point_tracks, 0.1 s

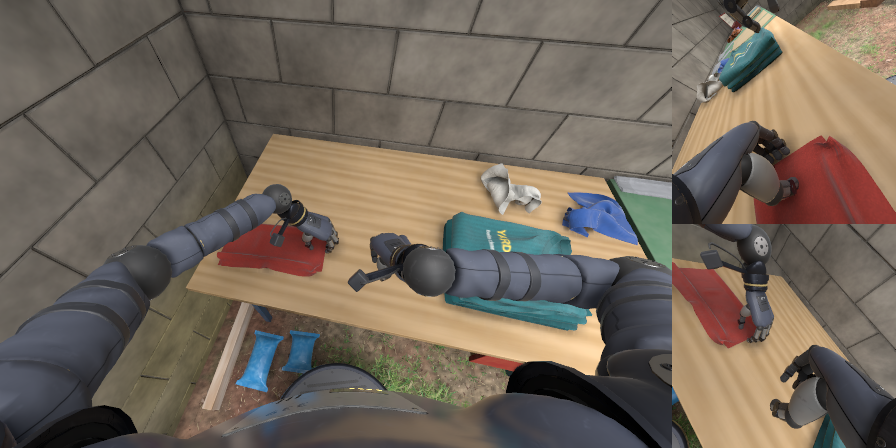R 98 100 595, 0 57 82, -23 -80 56, 16, tips 15 25 124, 15 69 125, 7 43 74, -10 40 66, -22 39 59. L -51 72 781, -4 57 82, -99 -10 2, 34, tips 15 -22 124, 21 -72 126, 4 -72 125, -13 -72 122, -28 -74 110. Base. Head -5 55. Camera 1497, 0 -57 -82
0: (385.6, 239.0, 0.497)
1: (379.7, 273.0, 0.585)
2: (374.7, 259.1, 0.605)
3: (0.015, 0.025, 0.124)
4: (0.015, 0.069, 0.125)
5: (0.007, 0.043, 0.074)
6: (-0.010, 0.040, 0.066)
7: (-0.022, 0.039, 0.059)
10: (317.8, 224.4, 0.682)
11: (309.4, 245.8, 0.781)
12: (327.2, 247.6, 0.780)
13: (0.015, -0.022, 0.124)
14: (0.021, -0.072, 0.126)
15: (0.004, -0.072, 0.125)
16: (-0.013, -0.072, 0.122)
17: (-0.028, -0.074, 0.110)
base: (0.000, 0.000, 0.000)
head: (-0.088, 0.960)

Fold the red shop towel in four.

0: (385.5, 238.9, 0.497)
1: (379.6, 273.0, 0.585)
2: (374.6, 259.1, 0.605)
4: (0.015, 0.068, 0.125)
6: (-0.010, 0.040, 0.065)
7: (-0.022, 0.039, 0.060)
10: (316.6, 224.9, 0.684)
11: (309.8, 246.2, 0.783)
12: (324.3, 247.8, 0.782)
13: (0.015, -0.027, 0.124)
14: (0.021, -0.065, 0.126)
15: (0.004, -0.067, 0.125)
16: (-0.013, -0.066, 0.122)
17: (-0.028, -0.070, 0.110)
head: (-0.085, 0.960)
